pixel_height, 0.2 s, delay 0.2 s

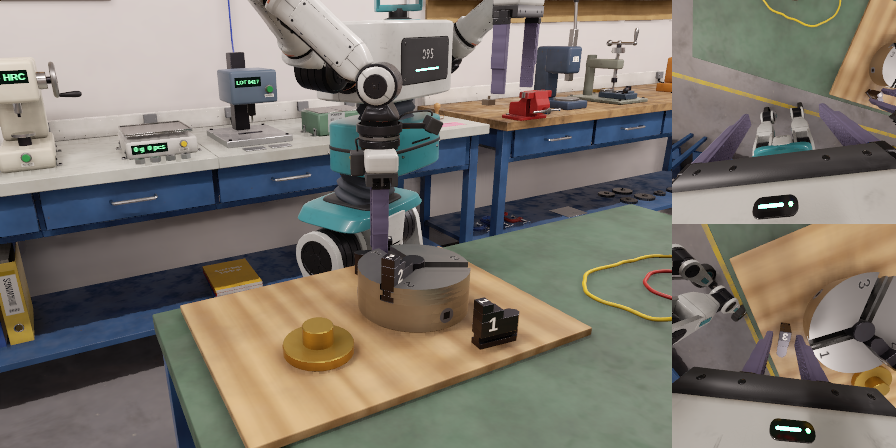R 62 333 828, 0 100 0, -1 0 -100, 41. L 335 101 1060, 0 100 0, -63 0 -78, 128. Base. Camera 394, -1 33 94, 100 3 0

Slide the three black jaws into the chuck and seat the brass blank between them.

R378249054500500500460 L512083293 B500500500
